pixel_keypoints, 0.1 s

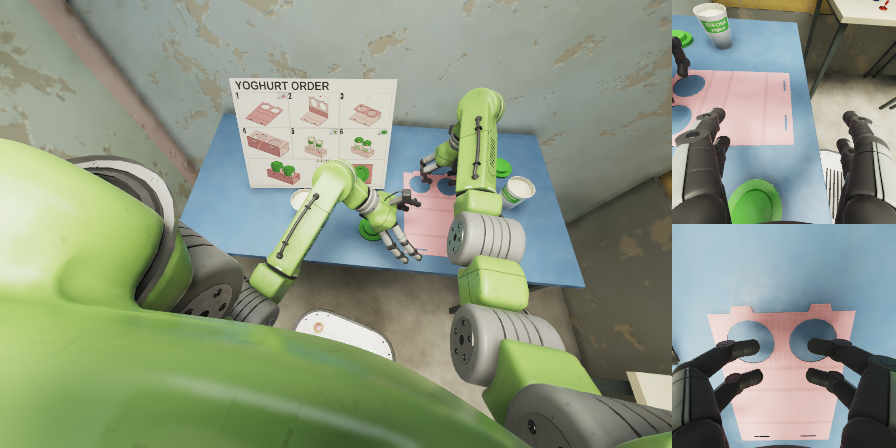R 313 -136 782, 0 45 90, 99 9 -4, 47, tips 18 -31 131, 18 31 131, -18 31 131, -18 -31 131. L 188 16 645, 75 41 51, -15 87 -48, 126, tips 18 74 147, 18 -74 147, -18 -74 147, -18 74 147. Base. Camera 680, 0 -44 -90

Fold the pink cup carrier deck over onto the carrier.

R612400533585438529609440529i500500499m500500499r500500499 L541477500i500500500m500500500
